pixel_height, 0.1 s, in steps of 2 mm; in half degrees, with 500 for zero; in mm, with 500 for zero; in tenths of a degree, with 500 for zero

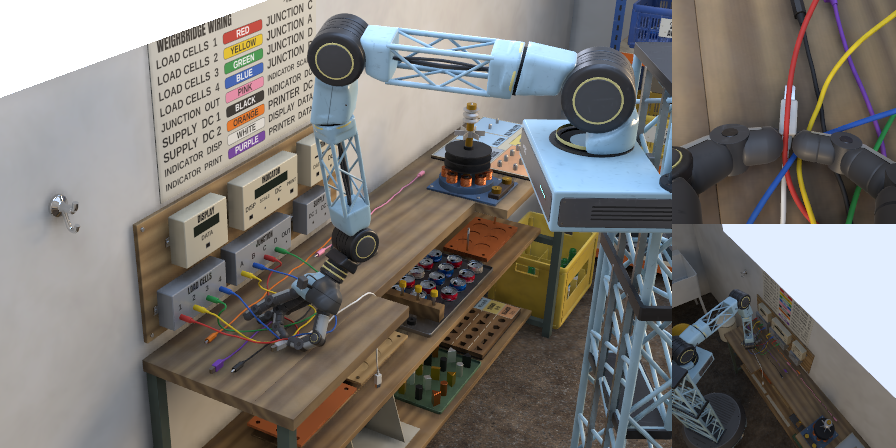R -102 1230 1840, -55 74 -38, -70 -15 70, 6, tips 0 -13 157, 30 107 170, 0 16 159, -30 113 167. Base. Camera 2041, 0 45 89, 100 -1 0

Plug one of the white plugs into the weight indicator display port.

R286342405498500499515t500489500i500516489m500505501r500511491 B500500500
